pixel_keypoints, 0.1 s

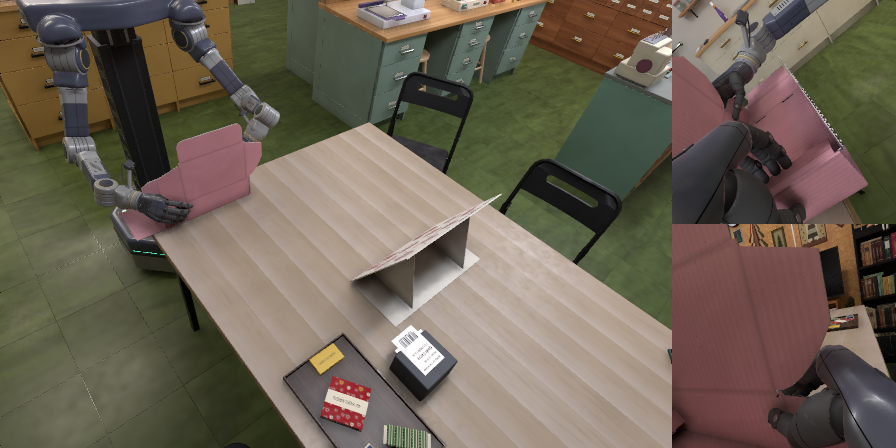R -477 -53 1287, 73 13 67, 62 27 -73, 0, tips 17 41 123, 23 54 127, 5 51 123, -13 45 121, -28 49 109. L -371 -189 1440, -21 74 64, 73 -32 60, 38, tips 16 -22 124, 21 -74 125, 4 -75 125, -12 -72 122, -28 -73 110. Base. Camera 992, 11 -69 -71

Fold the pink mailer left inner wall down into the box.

R313466502350474502352476502t494524488i496477489m500496498r501498499l500501500 L396380500403419501391425507t500496500i500502500m500502500r500501500l500502500 B500500500
